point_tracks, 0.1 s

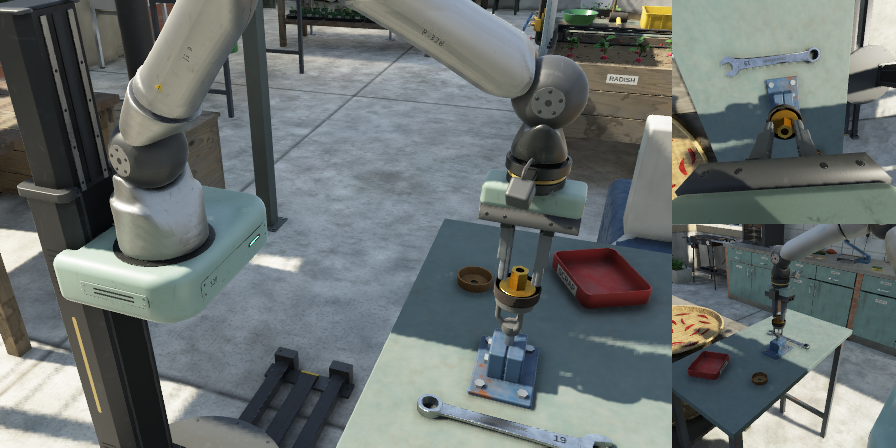R 227 58 743, 1 88 48, -92 -17 35, 29. Camera 576, -2 -88 -48
0: (533.9, 181.4, 0.685)
1: (540.5, 274.3, 0.735)
2: (499.7, 266.3, 0.751)

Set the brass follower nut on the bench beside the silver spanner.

0: (533.7, 181.5, 0.685)
1: (540.3, 274.6, 0.734)
2: (499.6, 266.3, 0.752)
